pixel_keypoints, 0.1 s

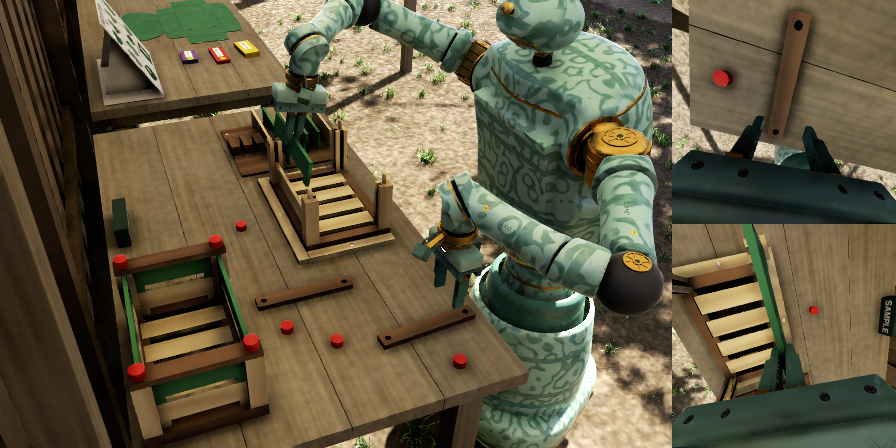R -96 -186 1399, -18 84 52, -92 4 -38, 7. L 212 126 1196, 0 81 59, -40 -54 74, 54. Base. Camera 869, 0 -81 -59

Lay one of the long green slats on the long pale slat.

R464303507460381504452380506 L618522500 B500500500
